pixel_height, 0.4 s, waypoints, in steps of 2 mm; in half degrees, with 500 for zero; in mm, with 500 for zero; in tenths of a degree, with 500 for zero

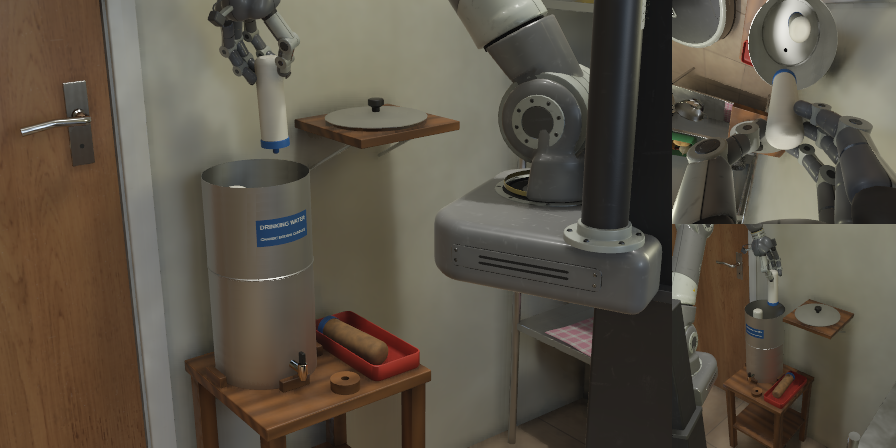R -129 266 1692, 21 93 29, -81 1 58, 42, tips 0 -33 175, 30 21 178, 0 33 178, -30 11 177. Base. Camera 1356, -1 32 95, 100 3 0

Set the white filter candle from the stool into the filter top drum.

R273147468499499504485t500523492i500483493m500485496r500494498 B500500500
